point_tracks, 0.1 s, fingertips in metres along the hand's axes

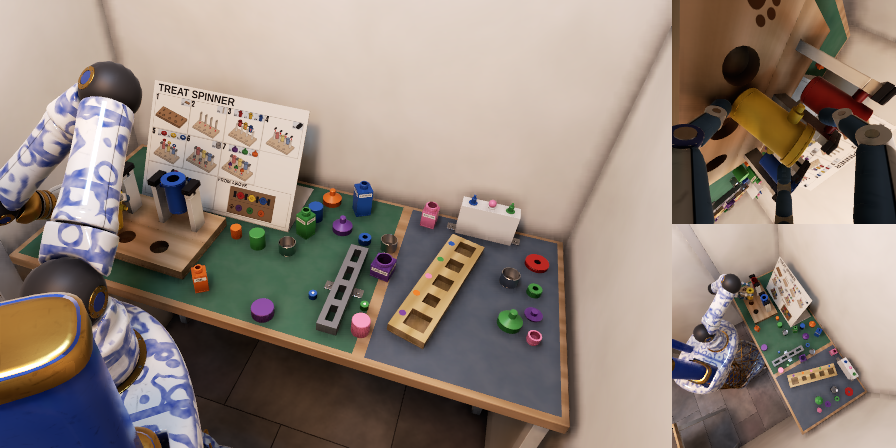R -528 -47 1139, 38 -6 92, 27 -95 -17, 102, tips 0 -73 147, 45 26 147, -45 26 147. Base. Camera 838, 5 -75 -66
0: (59.2, 203.5, 1.028)
1: (100.8, 227.5, 1.149)
2: (111.0, 177.0, 1.129)
3 thumb: (0.000, -0.073, 0.147)
4 index: (0.045, 0.026, 0.147)
5 middle: (-0.045, 0.026, 0.147)
base: (0.000, 0.000, 0.000)

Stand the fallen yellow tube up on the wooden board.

0: (57.4, 205.0, 1.026)
1: (99.0, 229.8, 1.148)
2: (109.6, 177.5, 1.126)
3 thumb: (0.000, -0.079, 0.144)
4 index: (0.046, 0.026, 0.148)
5 middle: (-0.045, 0.027, 0.147)
